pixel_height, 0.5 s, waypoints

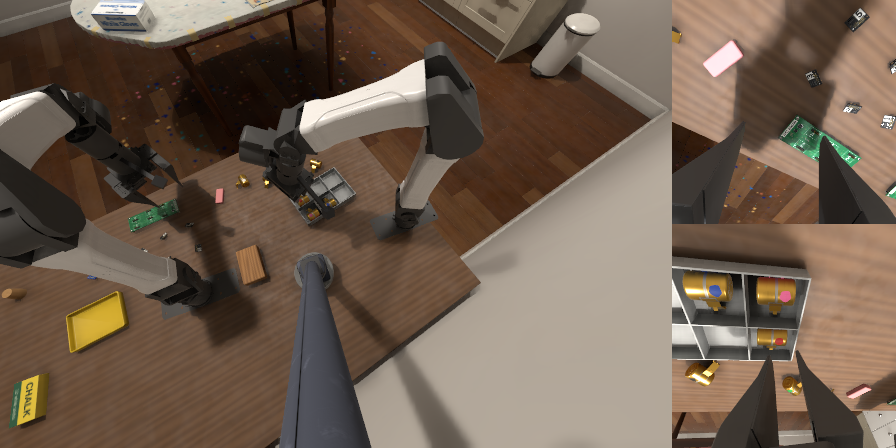R -99 550 293, -24 95 18, -60 0 -80, 24. L -448 527 290, 3 100 -2, -61 0 -79, 75. Camera 619, 0 93 36, 100 0 0

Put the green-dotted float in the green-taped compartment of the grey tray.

R286190070499433499500 L167193093500500500500
